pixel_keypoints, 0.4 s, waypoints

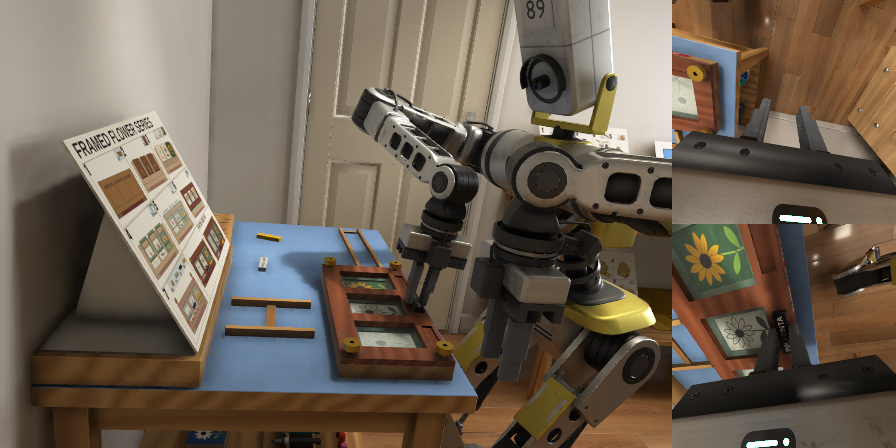R 142 127 866, -24 92 30, 97 20 16, 15. L 183 149 553, -10 95 28, 11 30 -95, 36. Base. Camera 403, 10 -95 -28

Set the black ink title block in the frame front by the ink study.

R592513501571609501587610498 B500500500
